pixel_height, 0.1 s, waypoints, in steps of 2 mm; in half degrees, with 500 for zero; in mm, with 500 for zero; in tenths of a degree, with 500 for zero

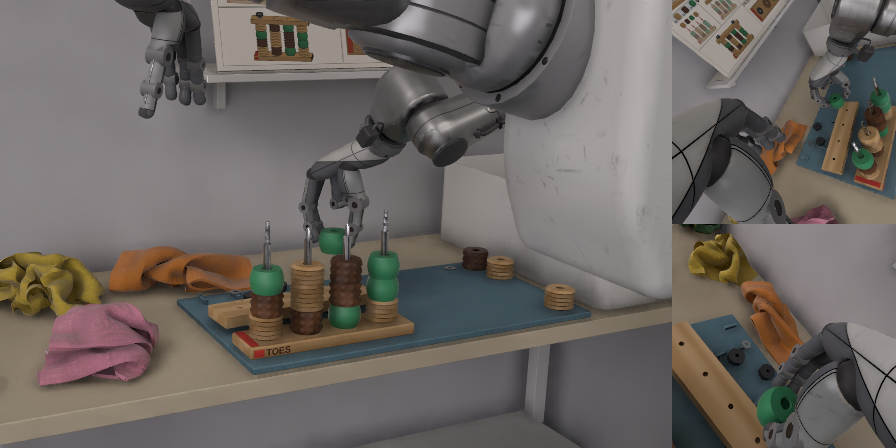R 8 371 1370, -1 100 0, -78 -1 63, 34, tips 14 25 134, 26 74 135, 7 75 135, -11 45 62. L -178 158 1143, 0 100 0, -21 0 -98, 104, tips 9 10 133, 25 -112 135, 6 -113 135, -11 -113 131. Base. Camera 1288, 1 25 97, 100 -3 0

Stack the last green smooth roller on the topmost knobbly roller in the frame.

R342198493500535499486t501516496i499494499m500492498r500501499 L173099565500501500500 B500500500
